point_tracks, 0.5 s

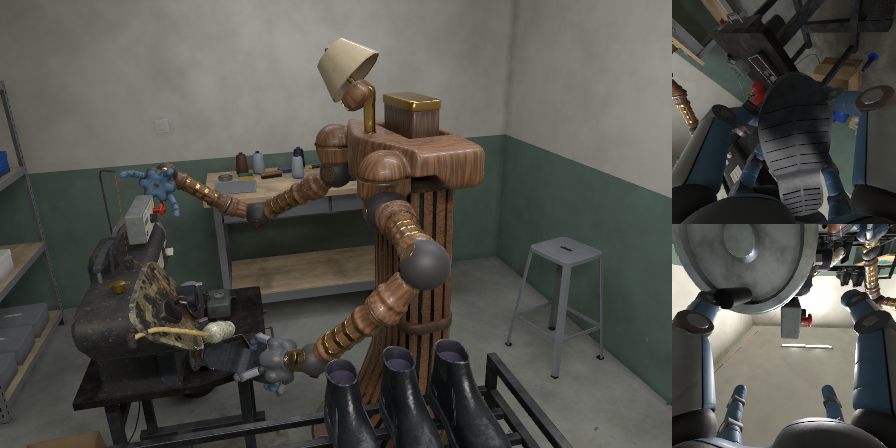R -650 -102 1835, 11 36 -93, 68 -71 -20, 195, tips 0 -109 179, 110 0 179, 0 110 179, -110 0 179. L -228 408 1557, -61 22 77, 34 94 0, 97, tips 0 76 178, 38 -9 178, 0 -40 178, -76 11 179. Base. Camera 1823, -4 -93 -36
0: (156.5, 183.9, 1.946)
1: (130.9, 215.8, 1.856)
2: (168.3, 171.5, 1.814)
3: (0.000, -0.109, 0.179)
4: (0.110, 0.000, 0.179)
5: (0.000, 0.110, 0.179)
6: (-0.110, 0.000, 0.179)
10: (279.2, 359.6, 1.465)
11: (264.8, 378.9, 1.557)
12: (251.3, 342.0, 1.557)
13: (0.000, 0.076, 0.178)
14: (0.038, -0.009, 0.178)
15: (0.000, -0.040, 0.178)
16: (-0.076, 0.011, 0.179)
base: (0.000, 0.000, 0.000)

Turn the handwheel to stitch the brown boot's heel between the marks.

0: (156.9, 184.2, 1.947)
1: (131.7, 216.0, 1.856)
2: (169.0, 171.3, 1.816)
3: (0.000, -0.105, 0.181)
10: (279.4, 358.4, 1.467)
11: (264.0, 375.8, 1.558)
12: (253.3, 343.0, 1.561)
13: (0.001, 0.042, 0.172)
14: (-0.001, 0.020, 0.153)
15: (-0.001, 0.006, 0.150)
16: (-0.039, -0.024, 0.170)
